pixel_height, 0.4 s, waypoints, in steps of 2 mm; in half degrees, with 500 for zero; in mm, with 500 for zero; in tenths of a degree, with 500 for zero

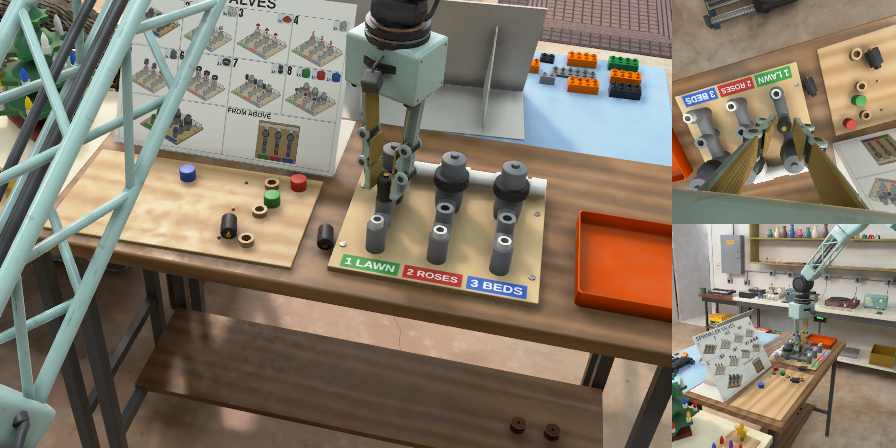R 97 756 1040, 0 100 0, -80 0 60, 35. Base. Camera 1662, 2 63 77, 100 -3 0

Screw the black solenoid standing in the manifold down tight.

R385176453500500500484 B500500500
